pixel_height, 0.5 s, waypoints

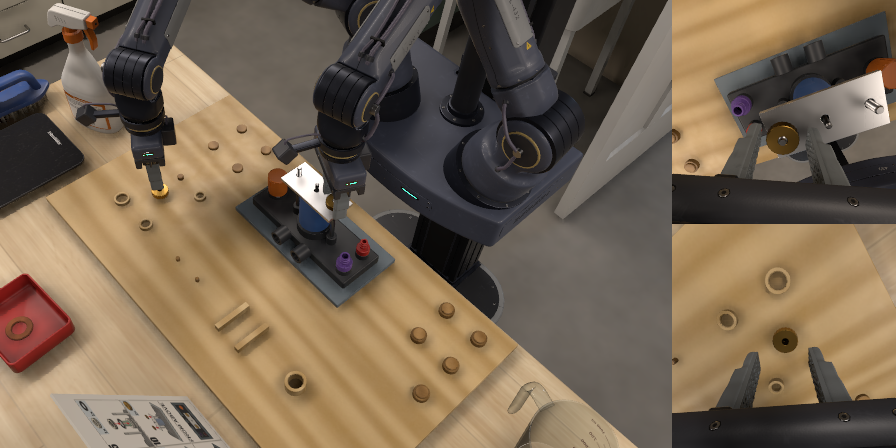R -256 931 777, 0 100 0, -21 0 98, 46. L 53 851 668, 0 100 0, -30 0 95, 42. Base. Camera 1014, 5 81 59, 100 -6 0

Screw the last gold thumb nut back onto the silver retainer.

R155170083500500500500 L334199162500445500460 B500500500
